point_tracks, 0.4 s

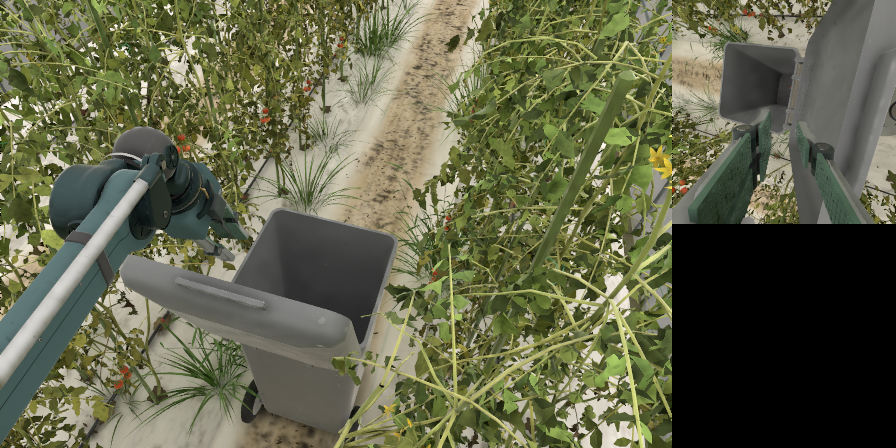R -212 37 939, 17 43 89, -15 90 -41, 36. Camera 2098, 1 -68 -74
0: (200.2, 214.5, 0.832)
1: (229.6, 228.9, 0.950)
2: (222.8, 255.1, 0.927)

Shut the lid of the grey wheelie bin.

0: (162.5, 242.0, 0.749)
1: (199.9, 252.9, 0.867)
2: (188.4, 282.0, 0.846)
